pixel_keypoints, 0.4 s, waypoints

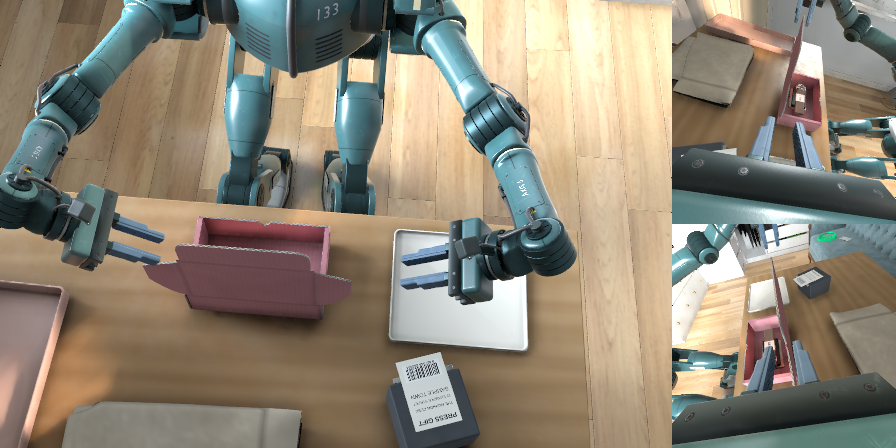R -272 35 1168, 81 32 49, -7 88 -46, 26. L 110 70 1153, -82 19 54, 7 -90 43, 26. Base. Camera 1315, 1 -45 -90

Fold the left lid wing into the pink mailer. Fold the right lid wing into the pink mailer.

R238495500319513500313555500 L647549500573548500572591500 B500453500
